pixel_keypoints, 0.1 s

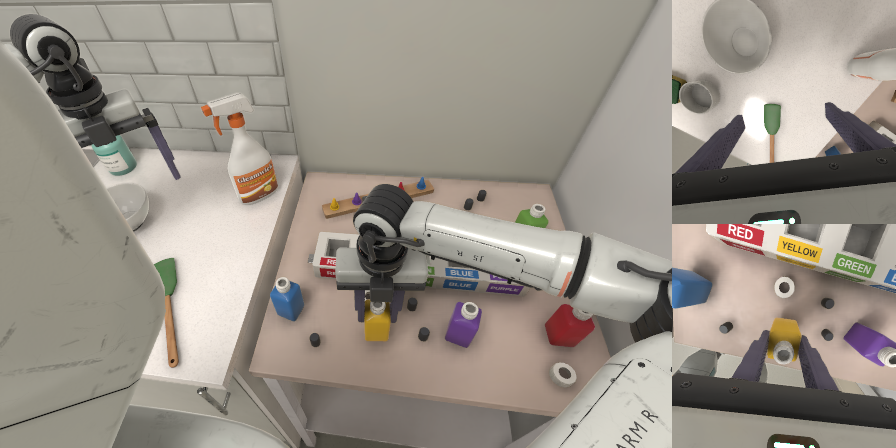R 73 159 633, 5 65 75, 100 0 -7, 45. L -372 -71 670, 5 65 76, 84 -44 32, 128. Base. Camera 1538, -6 -65 -76

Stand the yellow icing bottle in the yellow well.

R544531487524592489557593488 L268362500 B500500500
